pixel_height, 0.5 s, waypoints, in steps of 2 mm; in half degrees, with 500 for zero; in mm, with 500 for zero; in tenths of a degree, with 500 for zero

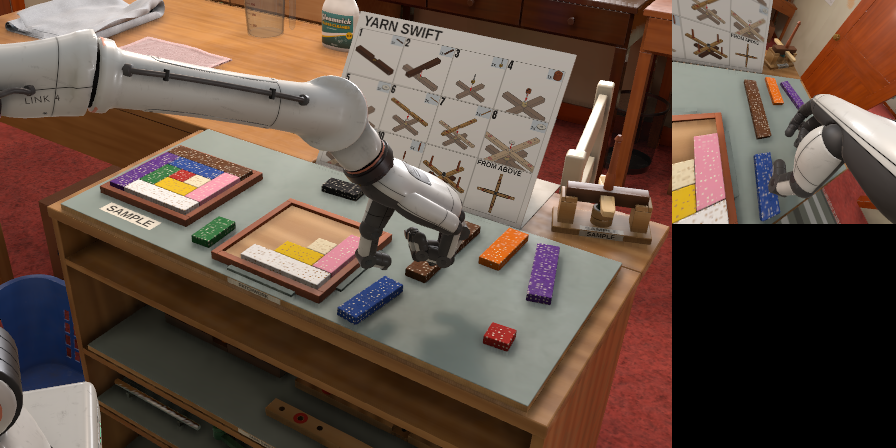R 110 637 932, -5 100 5, 97 4 22, 31, tips 22 30 157, 23 103 159, 9 62 105, -14 57 93, -31 56 83. Base. Camera 1563, 1 52 85, 100 -1 0

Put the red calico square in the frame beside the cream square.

R481300461493566493501t500500500i500500500m500500501r500500500l501499501 B500500500
